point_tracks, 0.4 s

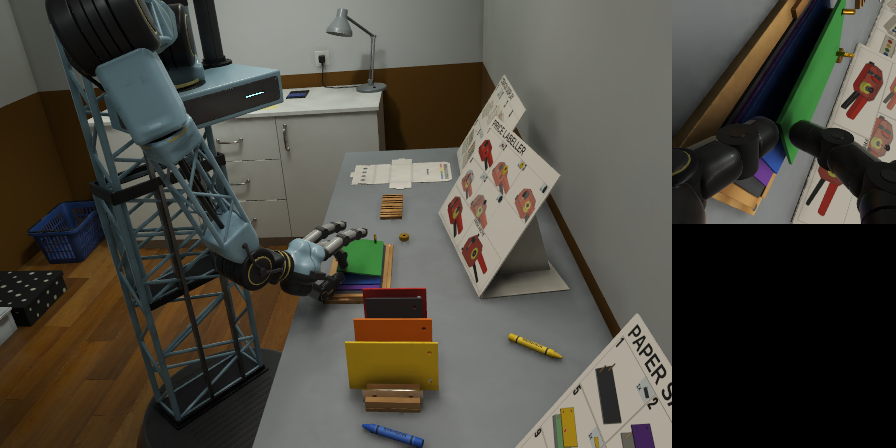R 6 102 1259, 62 11 78, 26 -96 -7, 7, tips 0 -16 175, 30 95 176, 0 14 177, -30 94 176. Camera 704, -9 -89 -44
0: (301.6, 266.6, 1.166)
1: (336.2, 275.1, 1.260)
2: (339.3, 263.5, 1.258)
3: (0.000, -0.016, 0.175)
4: (0.030, 0.095, 0.176)
5: (0.000, 0.014, 0.177)
6: (-0.030, 0.094, 0.176)

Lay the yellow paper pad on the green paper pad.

0: (293.2, 266.5, 1.148)
1: (330.1, 274.7, 1.241)
2: (334.1, 262.5, 1.237)
3: (0.000, -0.017, 0.175)
4: (0.030, 0.099, 0.174)
5: (0.000, 0.015, 0.177)
6: (-0.030, 0.098, 0.174)
